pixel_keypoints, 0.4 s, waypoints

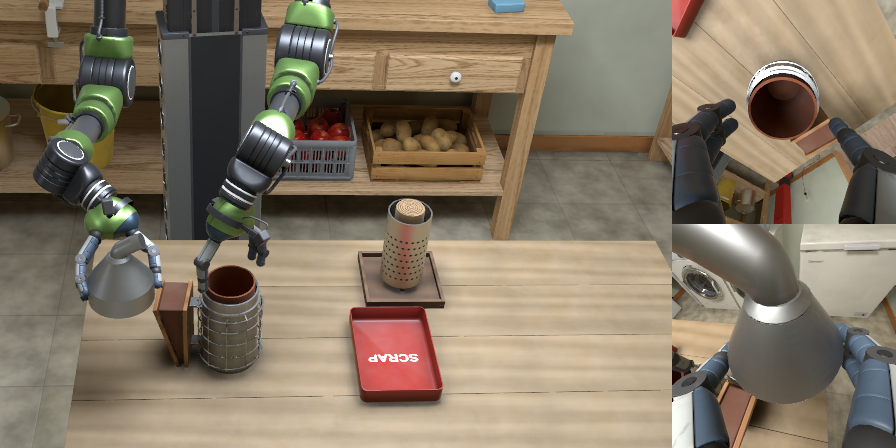R -357 101 1633, 21 93 -30, -95 12 -27, 101, tips 0 -59 146, 12 59 147, -12 59 147. L -185 80 1719, -7 79 61, -71 39 -58, 102, tips 0 60 145, 12 -60 146, -12 -59 146. Base. Camera 2220, 8 -79 -61

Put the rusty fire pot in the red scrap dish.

R276489500318582499254595501t500528500i500475501m500474501 L395502509371601511417563506t500491500i500507500m500509500 B500500500
